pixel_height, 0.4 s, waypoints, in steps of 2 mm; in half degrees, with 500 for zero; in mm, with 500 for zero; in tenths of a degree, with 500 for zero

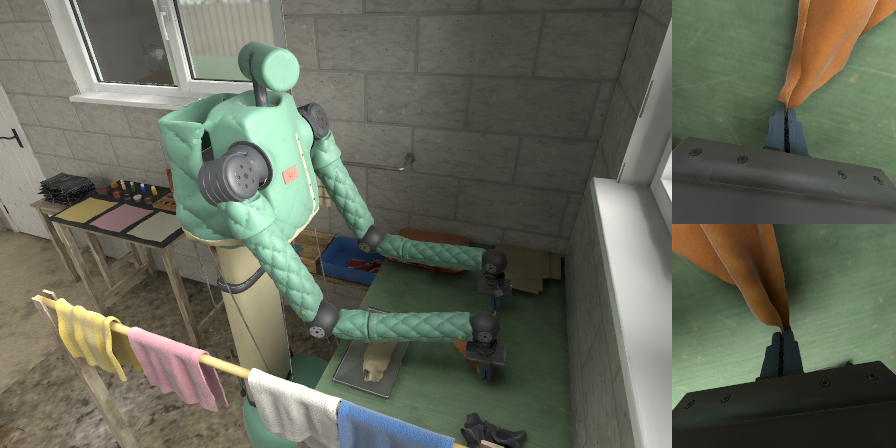R 409 1114 841, 14 99 -6, 91 -16 -38, 3. L 535 1114 1140, 14 99 -7, -91 16 39, 3. Base. Camera 1974, -3 53 85, 100 6 0

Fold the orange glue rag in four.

R494383418503500505501 L502313418503500505501 B500500500
